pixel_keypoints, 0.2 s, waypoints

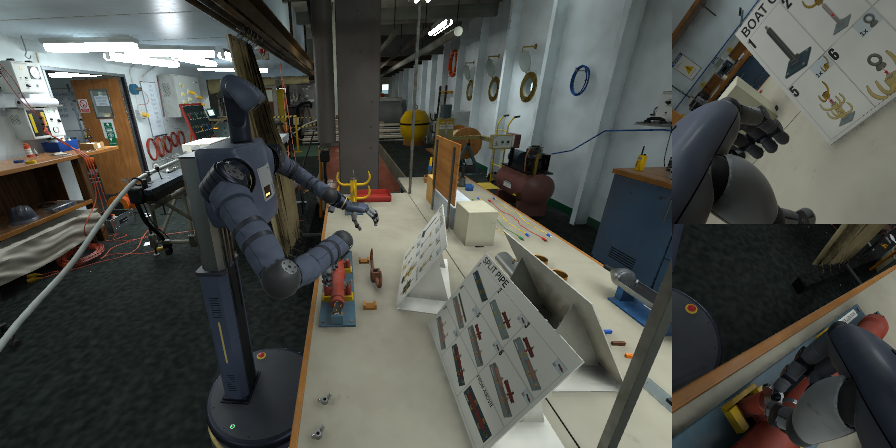R -33 207 1174, 4 93 36, -43 -31 85, 2, tips 16 35 124, 16 59 125, 6 45 63, -10 43 56, -22 41 51. L 145 7 1477, 44 82 38, -88 29 38, 63, tips 15 -8 124, 20 -86 125, 4 -86 125, -12 -87 121, -27 -88 110. Base. Camera 708, -3 -93 -37

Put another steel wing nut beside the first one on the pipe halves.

R489540500492587497488581505t500499500i500501500m500499500r500499501l501499500 L520468500521506502539496498t499501500i500500500m500500500r500500500l500497499 B500500500
